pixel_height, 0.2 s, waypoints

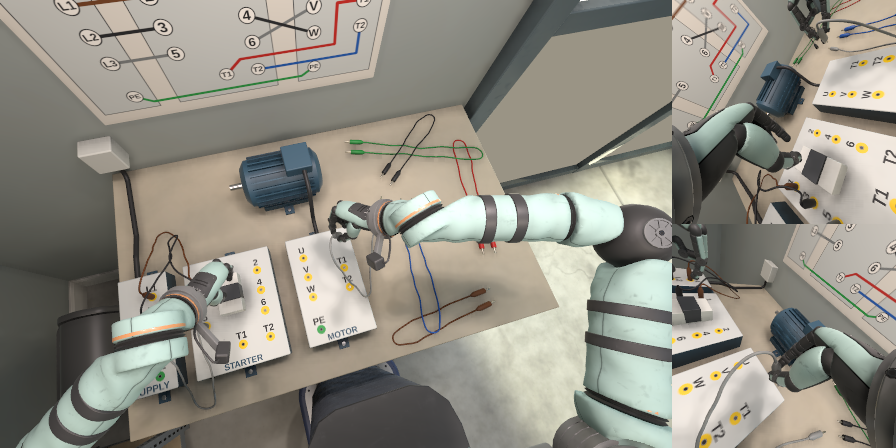R 40 607 194, -23 95 -21, -67 0 74, 1, tips 13 30 104, 13 49 105, 6 38 53. L -164 605 90, -1 100 0, -23 0 -97, 10, tips 13 -23 104, 13 -55 106, 6 -37 62. Base. Camera 781, 6 94 33, 100 -6 0

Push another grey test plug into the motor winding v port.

R325246170487520517499t504528486i506473485m500500500 L225285176500500500499t500500500i500500500m500500500
